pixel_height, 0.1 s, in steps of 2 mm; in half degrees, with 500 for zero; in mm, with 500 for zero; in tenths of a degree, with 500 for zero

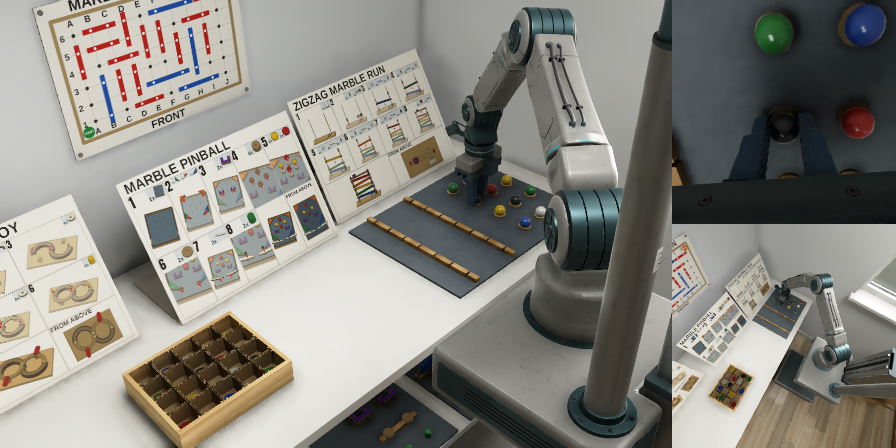R 277 956 1477, 0 100 0, 74 0 67, 23. Base. Camera 1741, -3 57 82, 100 6 0

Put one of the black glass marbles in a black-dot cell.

R476190400500500500477
